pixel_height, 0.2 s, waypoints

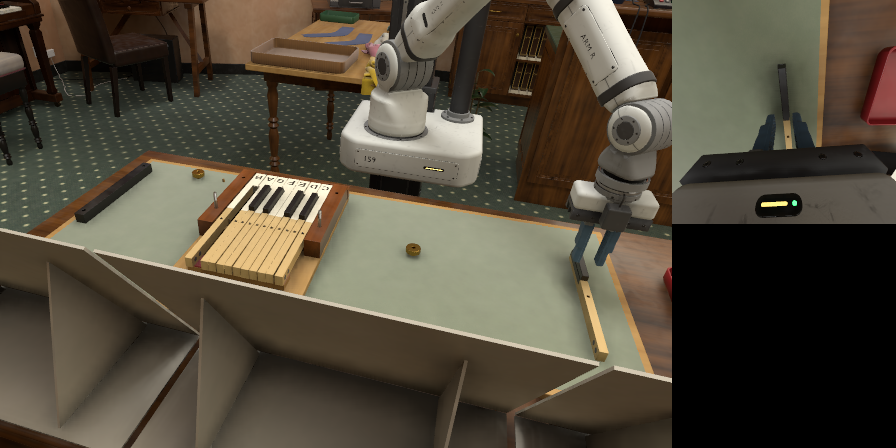R 435 456 625, 0 100 1, 97 0 -25, 24. Base. Camera 529, 2 55 83, 100 -4 0

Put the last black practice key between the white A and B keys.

R586266051499500500500 B501500500
